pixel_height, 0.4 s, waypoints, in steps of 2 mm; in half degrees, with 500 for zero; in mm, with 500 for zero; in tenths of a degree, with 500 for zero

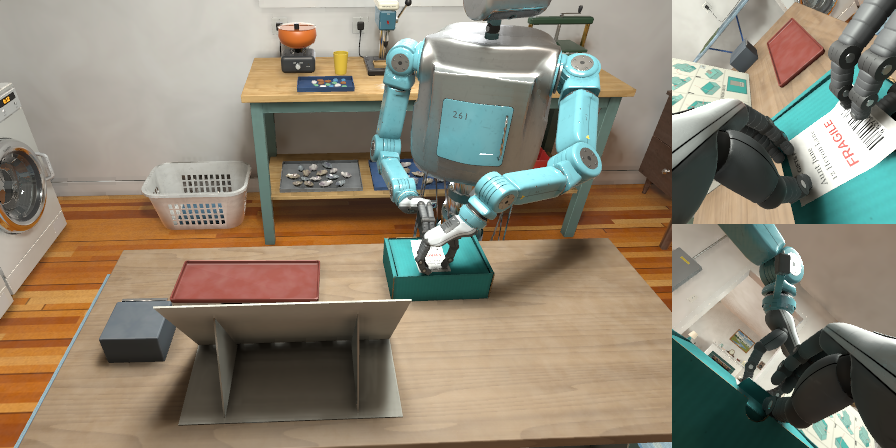R 229 710 965, 9 51 -85, 5 -86 -51, 15, tips 15 31 124, 21 61 125, 5 61 125. L 235 717 863, -1 100 -3, 98 1 19, 30, tips 21 -25 124, 21 -70 125, 4 -71 125. Base. Camera 1592, 0 57 82, 100 0 0

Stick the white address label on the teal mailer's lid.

R420231432500501501502t498499500i500500500m500500500 L437268433499501499504t493504501i500500500m500500500 B500500500
